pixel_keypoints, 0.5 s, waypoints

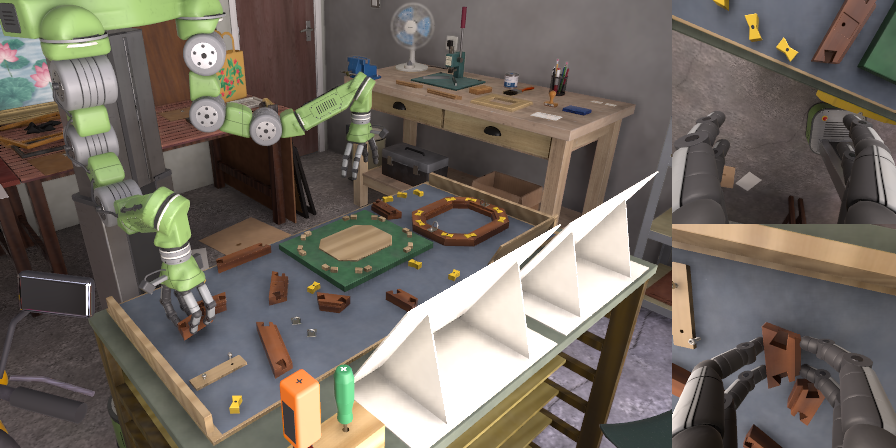R -306 203 1159, 9 91 41, -80 -19 57, 35, tips 18 -26 146, 18 25 146, -18 25 146, -18 -26 146. L 78 -182 1745, 1 89 46, -50 41 -77, 126, tips 18 74 147, 18 -74 147, -18 -74 147, -18 74 147. Base. Camera 1633, -2 -89 -46

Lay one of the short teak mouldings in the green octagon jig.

R376519513390599514381590511t500512496i500481494m500481494r500519494 L523360500512425500533403500 B500500500
